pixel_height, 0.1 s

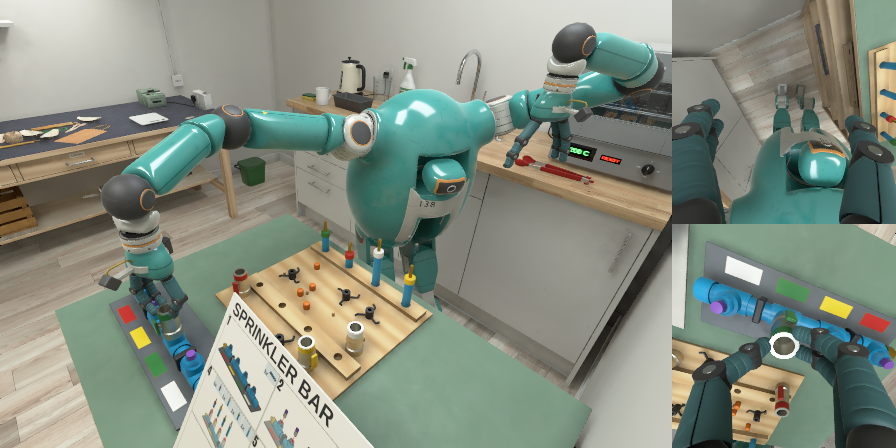R -316 500 488, -1 100 0, -91 0 41, 21, tips 0 -21 145, 12 16 146, -12 18 146. L 460 304 775, 0 100 0, -94 0 -34, 126, tips 0 75 145, 12 -74 147, -12 -74 147. Base. Camera 635, 1 53 84, 100 -2 0

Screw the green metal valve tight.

R163306134500528500484t500528486i500478490m500478491 L534157330 B500500500
